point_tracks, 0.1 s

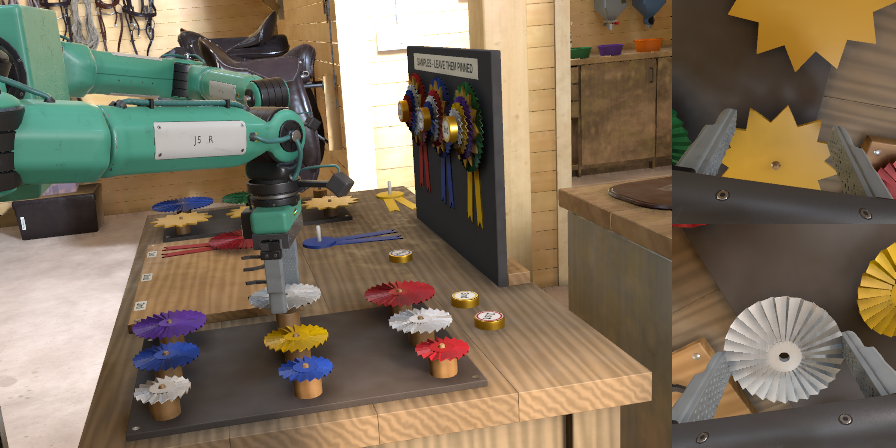R -68 89 1058, 9 97 24, -11 25 -96, 92. L -121 -57 1656, 9 97 25, 16 23 -96, 77. Base. Camera 1281, -8 -97 -24
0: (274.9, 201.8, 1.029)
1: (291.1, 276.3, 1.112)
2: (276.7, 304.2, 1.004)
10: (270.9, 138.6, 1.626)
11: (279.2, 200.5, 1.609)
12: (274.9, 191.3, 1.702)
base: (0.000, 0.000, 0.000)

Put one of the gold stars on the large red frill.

0: (274.8, 201.7, 1.029)
1: (290.8, 276.8, 1.109)
2: (277.0, 303.4, 1.006)
10: (270.7, 140.7, 1.627)
11: (279.0, 202.6, 1.610)
12: (274.7, 193.3, 1.703)
base: (0.000, 0.000, -0.001)
